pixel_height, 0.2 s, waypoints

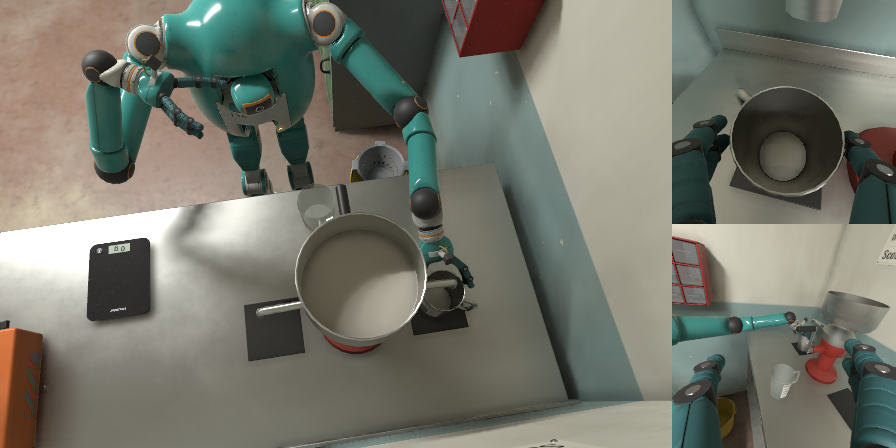R -288 836 603, 94 24 -25, -20 -22 -96, 126, tips 0 -75 146, 12 74 147, -12 74 147. L 252 1142 267, 24 65 -72, -95 -1 -32, 124, tips 0 72 145, 12 -70 147, -12 -68 147. Camera 1252, -1 93 36, 100 1 0

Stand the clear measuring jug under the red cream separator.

R226120375507512507500 L442289111500500500502t500503501i500496500m500494500
